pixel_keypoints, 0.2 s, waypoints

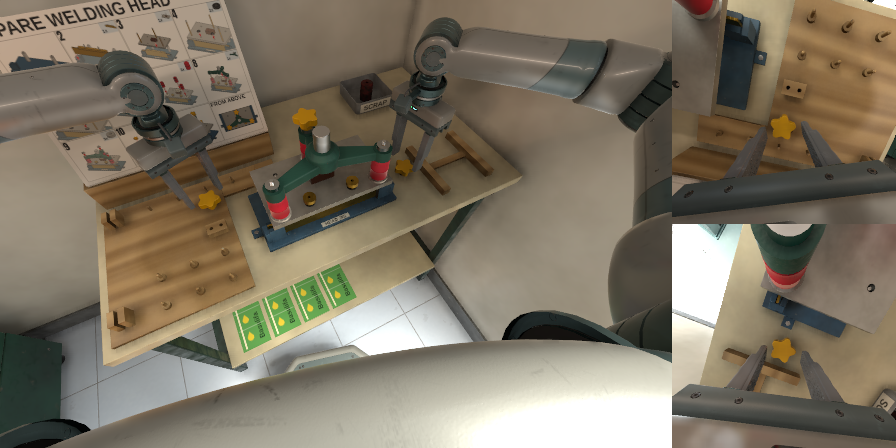R 176 -167 698, 0 53 85, -64 -65 41, 62. L -302 -71 631, 0 53 85, -67 63 -39, 63. Base. Camera 549, 0 -53 -85

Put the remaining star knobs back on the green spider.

R579353535579423531556397529 L348408539356479534386447532 B500500500
